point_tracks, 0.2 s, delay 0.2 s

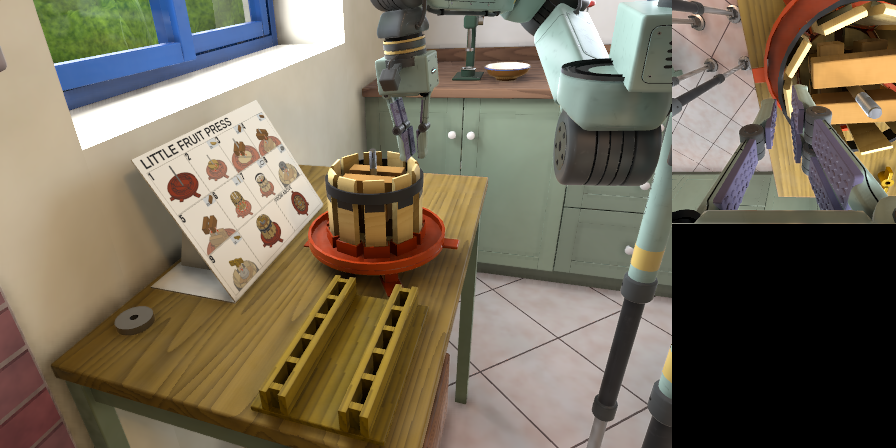R 131 -129 797, 17 89 43, -87 -7 49, 13. Base. Camera 1259, -7 -89 -46
0: (406.3, 72.3, 0.746)
1: (423.3, 145.8, 0.788)
2: (404.3, 146.0, 0.805)
base: (0.000, 0.000, 0.000)

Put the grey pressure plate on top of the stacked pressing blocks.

0: (397.2, 74.8, 0.721)
1: (411.7, 152.0, 0.761)
2: (395.5, 149.5, 0.784)
